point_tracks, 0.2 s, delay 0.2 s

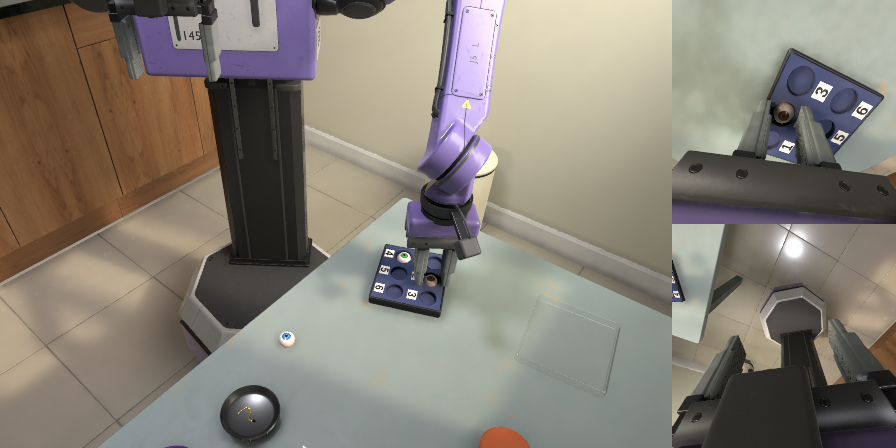R -213 -206 665, -1 77 63, -100 -4 3, 94. L 147 77 769, -1 77 64, -100 -3 1, 30. Camera 1331, 1 -77 -63
0: (153.8, -32.7, 0.589)
1: (216.3, 68.1, 0.664)
2: (130.8, 65.7, 0.667)
10: (442.6, 211.3, 0.693)
11: (414.8, 272.7, 0.770)
12: (447.5, 273.6, 0.769)

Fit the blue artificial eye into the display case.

0: (153.7, -32.8, 0.589)
1: (216.2, 68.0, 0.664)
2: (130.7, 65.5, 0.667)
10: (423.3, 205.1, 0.667)
11: (394.8, 270.0, 0.742)
12: (431.8, 269.5, 0.744)
